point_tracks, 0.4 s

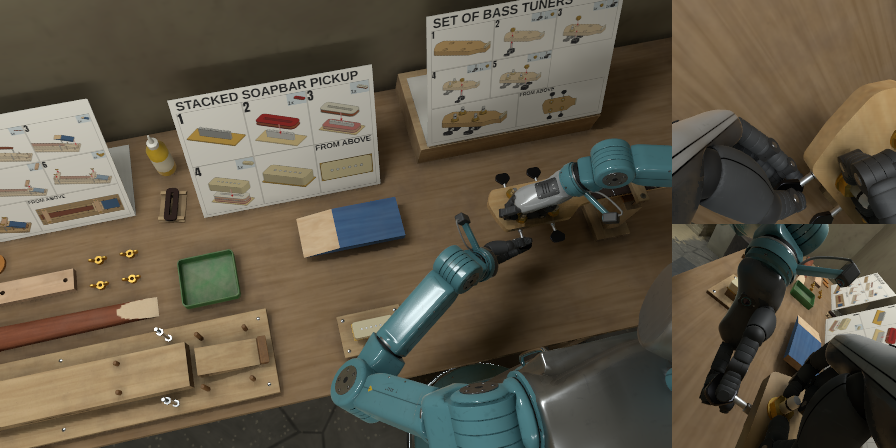R 377 -13 1209, -5 37 93, -99 7 -8, 8, tips 17 31 105, 18 63 106, 6 43 71. L 385 40 1208, 92 -33 20, 9 -33 -94, 0, tips 15 -39 124, 24 -55 125, 7 -54 125. Base. Camera 1273, 0 -36 -93
0: (540.4, 192.0, 1.098)
1: (525.3, 216.1, 1.210)
2: (512.3, 217.0, 1.208)
3: (0.017, 0.031, 0.105)
4: (0.018, 0.063, 0.106)
5: (0.006, 0.043, 0.071)
10: (471.5, 262.1, 1.184)
11: (524.8, 240.8, 1.199)
12: (521.1, 243.7, 1.217)
13: (0.015, -0.039, 0.124)
14: (0.024, -0.055, 0.125)
15: (0.007, -0.054, 0.125)
base: (0.000, 0.000, 0.000)

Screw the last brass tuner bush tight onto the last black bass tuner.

0: (539.6, 189.1, 1.099)
1: (522.5, 211.9, 1.214)
2: (513.1, 223.4, 1.201)
3: (0.017, 0.026, 0.107)
4: (0.018, 0.068, 0.108)
5: (0.006, 0.044, 0.074)
10: (471.4, 262.0, 1.184)
11: (524.8, 240.7, 1.198)
12: (520.9, 243.6, 1.217)
13: (0.016, -0.052, 0.120)
14: (0.022, -0.046, 0.122)
15: (0.006, -0.048, 0.122)
